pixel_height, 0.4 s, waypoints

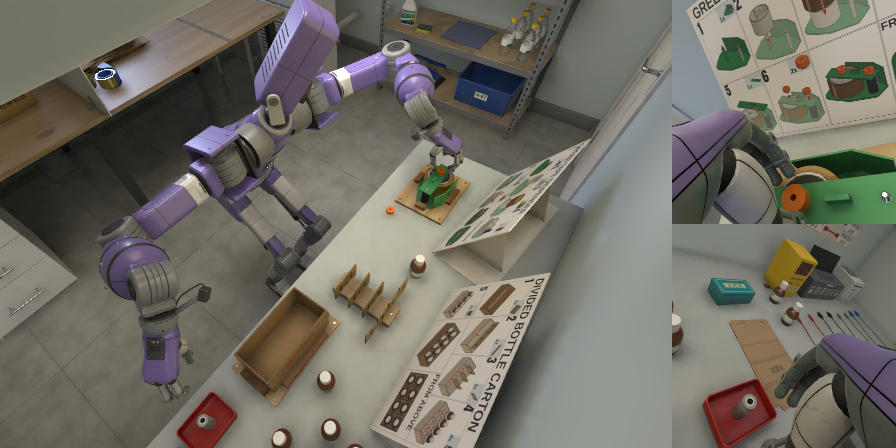R -330 758 185, -1 100 0, -3 0 -100, 40, tips 15 20 125, 23 74 125, 6 74 125, -10 40 66. L 312 829 823, -1 100 -1, -97 0 25, 32, tips 15 -23 125, 24 -70 125, 7 -71 126, -10 -40 66. Base. Camera 935, -3 81 59, 100 3 0

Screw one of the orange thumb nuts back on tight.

R185373177t500500500i500500500m500499500r500500500 L442166105502392501499t500500500m500500500r500500500
